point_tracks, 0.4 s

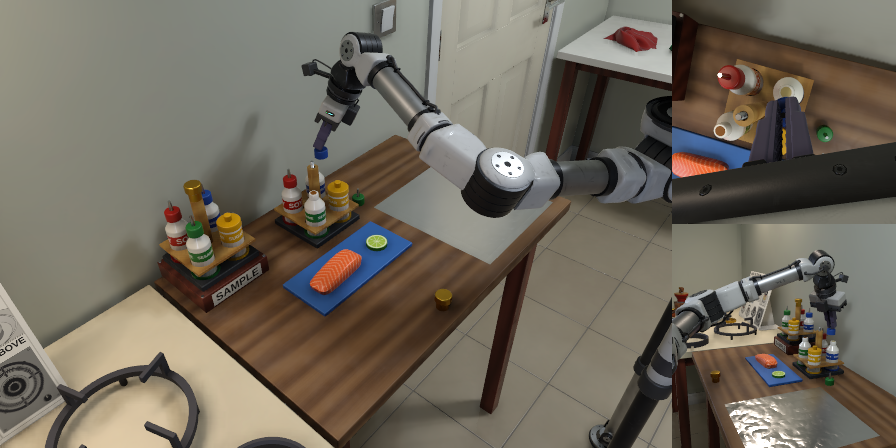R -34 -178 1126, -36 66 66, 29 -59 75, 6. Base. Camera 735, -5 -79 -62
0: (339.7, 95.1, 1.047)
1: (317.5, 143.6, 1.116)
2: (321.1, 138.0, 1.135)
base: (0.000, 0.000, 0.000)

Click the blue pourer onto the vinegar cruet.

0: (338.8, 104.4, 1.061)
1: (317.2, 150.9, 1.133)
2: (320.0, 146.5, 1.148)
